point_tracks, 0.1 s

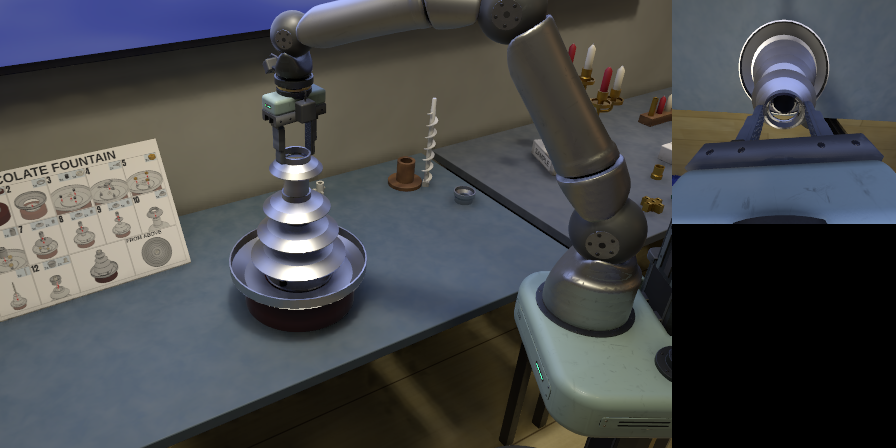R -77 -136 1162, -2 84 55, 79 -33 53, 57. Base. Camera 874, 1 -84 -54
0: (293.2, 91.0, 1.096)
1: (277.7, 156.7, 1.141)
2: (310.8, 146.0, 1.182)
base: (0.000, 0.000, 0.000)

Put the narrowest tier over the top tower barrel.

0: (293.4, 98.9, 1.104)
1: (280.8, 163.0, 1.153)
2: (308.3, 153.9, 1.187)
